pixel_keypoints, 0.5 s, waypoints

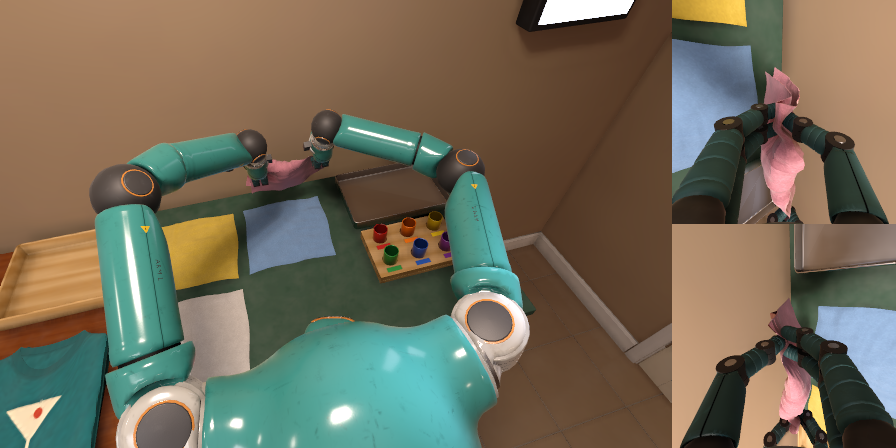R -55 -194 1012, -15 9 98, 23 97 -5, 0, tips 0 -7 146, 12 4 148, -12 5 147. L -218 -146 1004, -13 10 99, -21 -98 7, 0, tips 0 6 144, 12 -7 146, -12 -7 145. Base. Camera 1685, -1 -66 -75

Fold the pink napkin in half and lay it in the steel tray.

R485375509478386508481401508t500514493i500489495m500491496 L420402508422413507423423507t500494498i500506498m500505498 B500500500
